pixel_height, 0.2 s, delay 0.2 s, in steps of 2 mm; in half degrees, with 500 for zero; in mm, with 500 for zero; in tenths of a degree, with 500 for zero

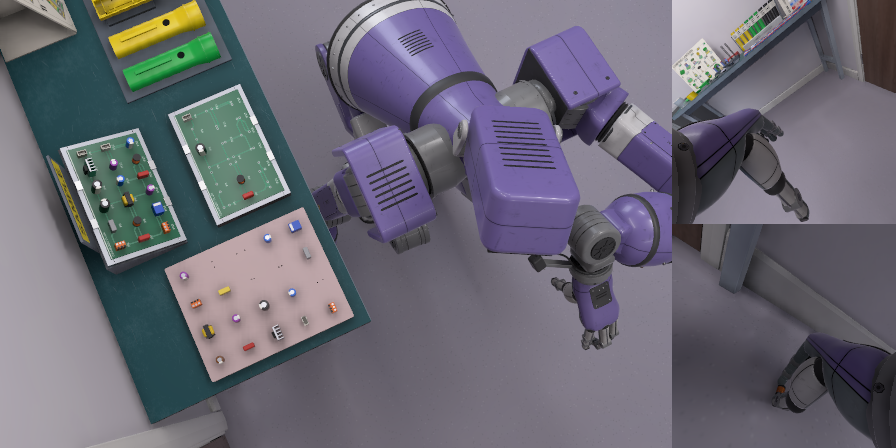R -138 2032 251, -3 100 -1, -97 -3 -26, 8, tips 14 27 125, 17 55 125, 6 44 69, -10 41 61. L 433 1305 119, 0 100 0, -43 0 90, 96, tips 15 12 123, 21 -106 124, 4 -106 125, -13 -107 122. Base. Camera 2048, 2 98 21, 100 -2 0

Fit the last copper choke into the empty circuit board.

R270287013500500501492t501510499i500495499m500500499r500501499 L572312371 B500500500
